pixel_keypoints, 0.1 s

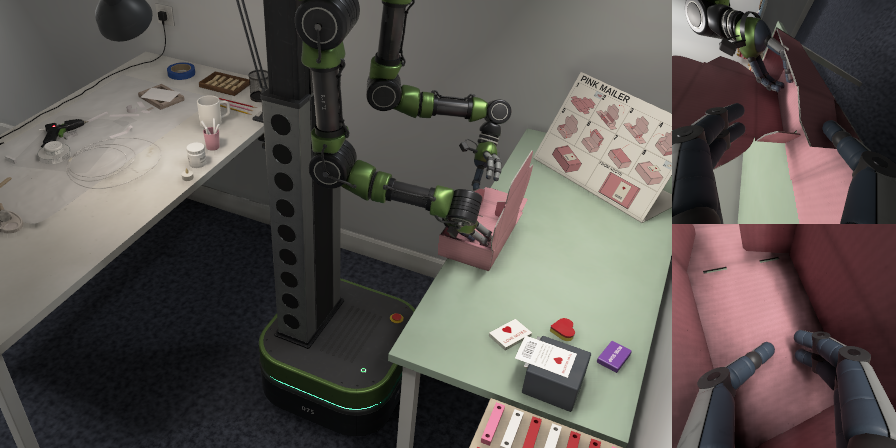R 385 41 1979, 53 45 72, 69 26 -68, 21, tips 0 -19 145, 12 19 147, -12 19 146. L 428 -112 2090, -14 83 -54, -27 50 83, 87, tips 0 53 146, 12 -51 147, -12 -51 146. Base. Camera 2052, 0 -80 -60

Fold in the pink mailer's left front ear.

R621494503632521504646528501t500491503i500500500m500500501 L656404478646466479662441481t500500500i500500500m500500501 B500500500
